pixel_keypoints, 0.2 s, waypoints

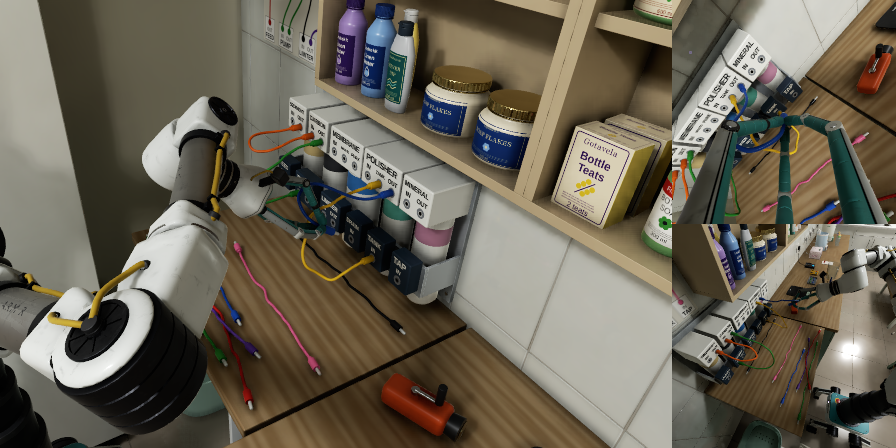R -30 2 938, 66 33 68, -45 89 -1, 3, tips 0 -7 200, 6 3 199, -8 6 200. Base. Camera 780, 8 -84 -54

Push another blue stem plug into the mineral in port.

R438465502493484500490498498t500509497i491495497m510493496 B500500500
